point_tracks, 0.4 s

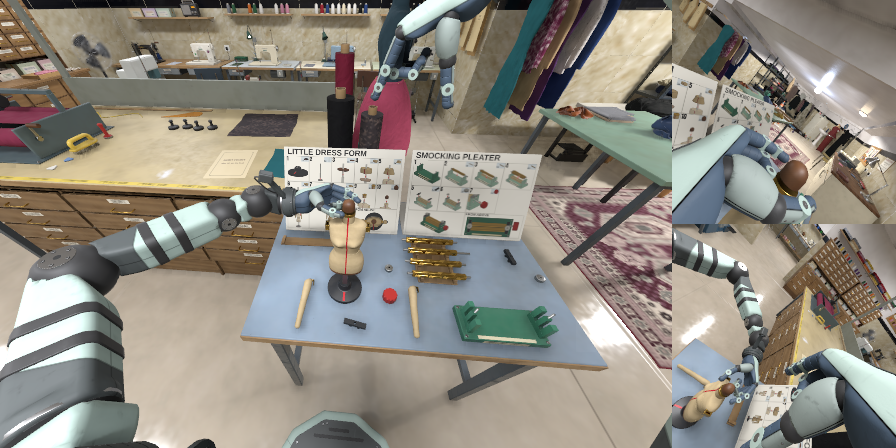R 100 -172 301, -1 72 70, -94 -24 24, 58, tips 13 -8 104, 13 87 104, 5 37 62, -8 34 55. L 25 -36 461, 79 43 -44, -62 55 -56, 28, tips 12 -11 104, 13 -68 105, 5 -36 62, -8 -34 55. Base. Head 5 44. Camera 620, 0 -71 -70
0: (439.4, -42.6, 0.217)
1: (440.2, 98.4, 0.292)
2: (381.1, 92.3, 0.310)
3: (0.013, -0.008, 0.104)
4: (0.013, 0.087, 0.104)
5: (0.005, 0.037, 0.062)
6: (-0.008, 0.034, 0.055)
10: (304.7, 184.8, 0.514)
11: (340.0, 211.6, 0.448)
12: (353.7, 199.9, 0.475)
13: (0.012, -0.011, 0.104)
14: (0.013, -0.068, 0.105)
15: (0.005, -0.036, 0.062)
16: (-0.008, -0.034, 0.055)
base: (0.000, 0.000, 0.000)
head: (0.080, 0.773)

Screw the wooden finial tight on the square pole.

0: (424.2, -17.0, 0.230)
1: (425.7, 110.5, 0.308)
2: (375.0, 106.2, 0.320)
3: (0.013, -0.002, 0.105)
4: (0.013, 0.081, 0.105)
5: (0.005, 0.036, 0.063)
6: (-0.008, 0.033, 0.054)
10: (295.1, 180.6, 0.525)
11: (328.4, 206.3, 0.459)
12: (342.3, 195.1, 0.486)
13: (0.012, -0.012, 0.104)
14: (0.013, -0.067, 0.105)
16: (-0.009, -0.034, 0.056)
